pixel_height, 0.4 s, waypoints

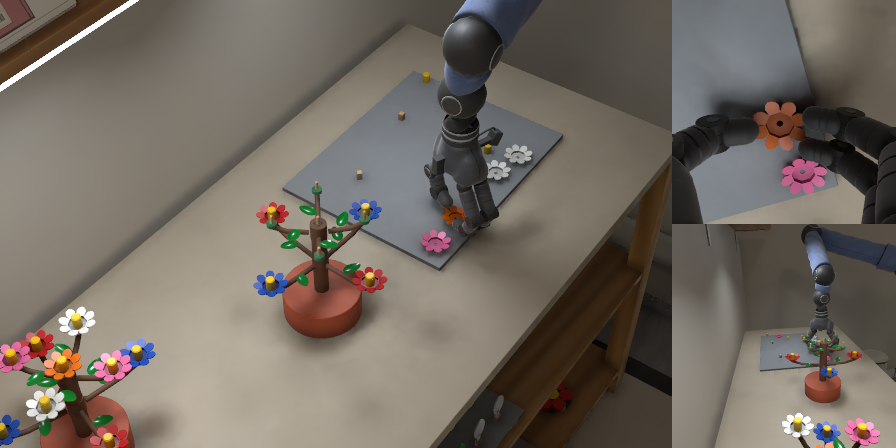R 170 1366 1371, 2 100 -3, 50 -3 -86, 35, tips 0 -33 160, 15 24 160, -15 24 160. Base. Camera 1390, -2 71 70, 100 3 0

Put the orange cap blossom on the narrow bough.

R457206046500500500484t500508499i500501500m500501500 B500500500
